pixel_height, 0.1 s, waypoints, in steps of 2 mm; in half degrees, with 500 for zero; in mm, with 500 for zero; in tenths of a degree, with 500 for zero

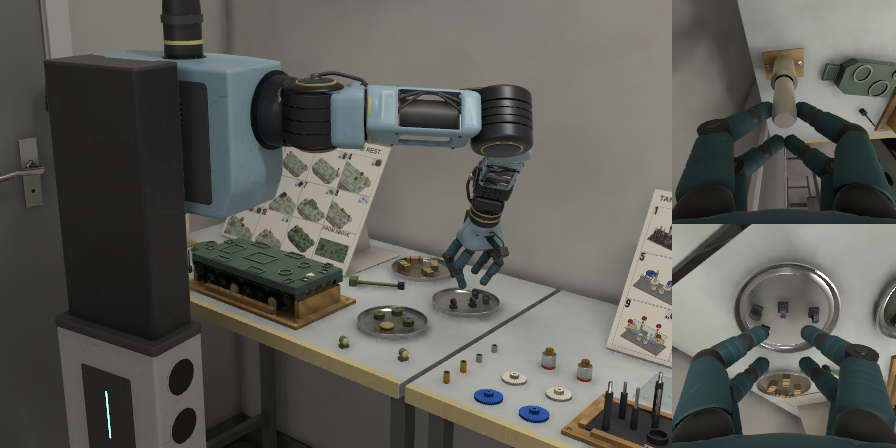R 264 604 1565, -11 95 28, -93 0 -37, 31, tips 19 -23 131, 19 24 131, -19 24 131, -19 -24 131. L -388 534 1935, -14 98 -14, 68 -1 -73, 17, tips 19 17 131, 19 -16 130, -19 -7 128, -19 8 128. Base. Camera 1449, 0 30 95, 100 0 0

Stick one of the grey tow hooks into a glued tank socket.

R469274422500500500501t500499500i500500499m500500499r500500499 L171193455502500497486t500493498i500513495m500501499r500498499 B500500500
